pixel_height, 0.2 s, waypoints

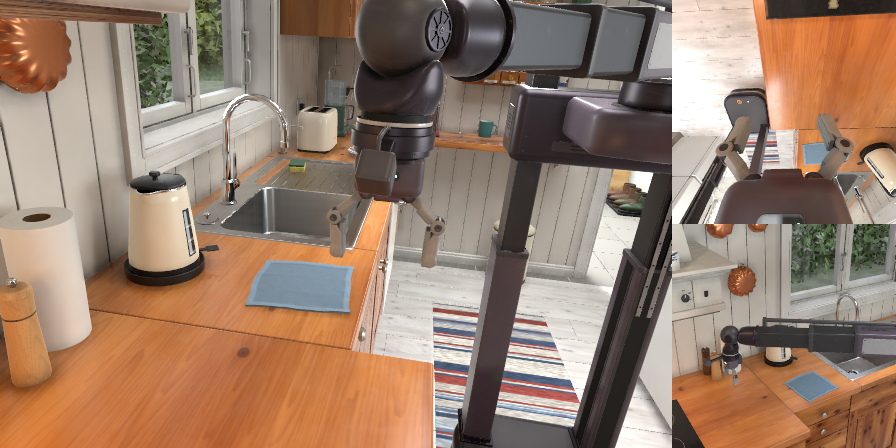R 51 190 402, -1 100 -5, -98 0 17, 70. Camera 540, 2 36 93, 100 -5 0

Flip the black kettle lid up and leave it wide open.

R349233350498499500500
